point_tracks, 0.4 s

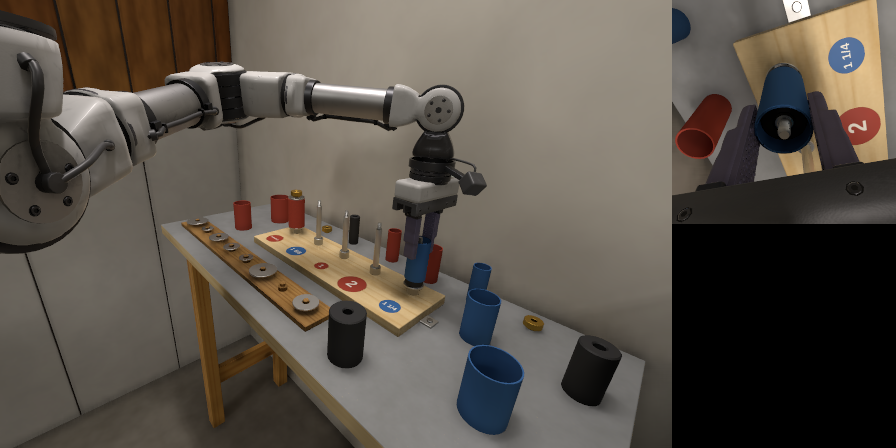R 143 41 532, -4 94 35, -78 19 -60, 36. Base. Camera 327, 4 -94 -35
0: (428.3, 178.4, 0.490)
1: (427.7, 243.3, 0.549)
2: (407.6, 250.9, 0.515)
base: (0.000, 0.000, 0.000)

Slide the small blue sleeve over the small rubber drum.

0: (426.9, 187.0, 0.495)
1: (426.3, 250.5, 0.553)
2: (407.0, 258.2, 0.521)
